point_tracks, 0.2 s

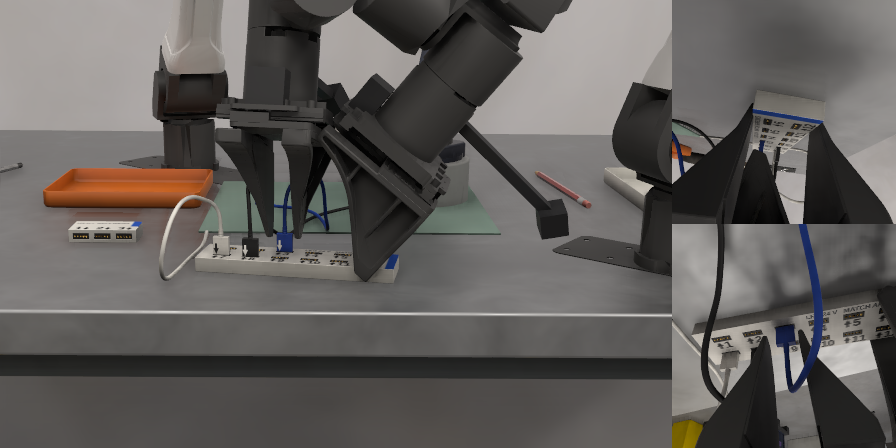R -42 0 774, -6 100 0, 98 6 -17, 21. L 29 28 754, -62 72 31, -18 25 -95, 39. Camera 230, 1 -97 -25
0: (292.8, 76.2, 0.774)
1: (259.2, 221.1, 0.777)
2: (307.9, 224.2, 0.771)
10: (472.4, 145.1, 0.716)
11: (366.4, 268.5, 0.726)
12: (377.4, 247.4, 0.782)

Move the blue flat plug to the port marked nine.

0: (293.1, 82.8, 0.775)
1: (259.5, 227.5, 0.778)
2: (308.1, 230.7, 0.771)
10: (472.5, 145.2, 0.717)
11: (367.4, 266.6, 0.730)
12: (376.4, 249.0, 0.777)
